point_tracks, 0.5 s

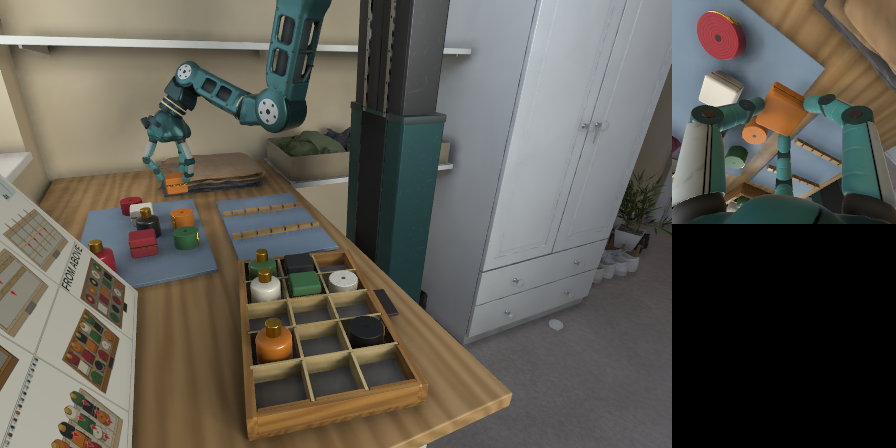R -414 -128 999, -3 91 42, 88 -17 44, 54, tips 0 -35 152, 31 18 152, -31 18 152. Base. Camera 1179, 3 -91 -42
0: (168.0, 126.6, 0.948)
1: (159.5, 175.2, 0.982)
2: (189.9, 171.9, 1.015)
3: (0.000, -0.035, 0.152)
4: (0.031, 0.018, 0.152)
5: (-0.031, 0.018, 0.152)
base: (0.000, 0.000, 0.000)

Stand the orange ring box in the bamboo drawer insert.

0: (177.7, 129.4, 0.848)
1: (172.4, 183.9, 0.881)
2: (197.3, 179.0, 0.917)
3: (0.000, -0.026, 0.149)
4: (0.017, 0.009, 0.147)
5: (-0.017, 0.011, 0.147)
